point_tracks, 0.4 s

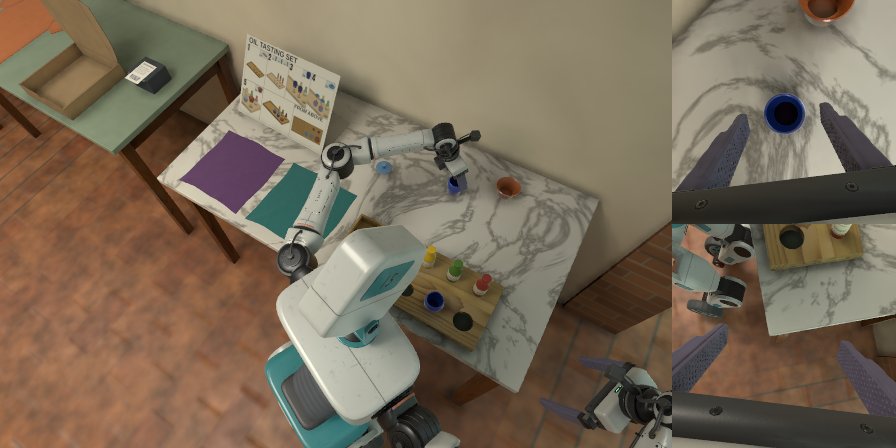R 518 356 940, -21 16 97, 78 -57 26, 128. L 396 -155 1381, 38 33 86, 37 80 -47, 82. Base. Camera 1246, -6 -48 -87
0: (610.9, 394.5, 0.824)
1: (544.5, 404.5, 0.921)
2: (586.3, 360.1, 0.959)
10: (449.9, 158.9, 1.278)
11: (463.1, 187.7, 1.357)
12: (447.5, 164.5, 1.405)
base: (0.000, 0.000, 0.000)

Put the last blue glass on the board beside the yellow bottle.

0: (610.8, 394.4, 0.825)
1: (544.4, 404.4, 0.921)
2: (586.2, 360.0, 0.960)
10: (449.3, 162.8, 1.297)
11: (461.8, 190.2, 1.378)
12: (447.5, 168.7, 1.423)
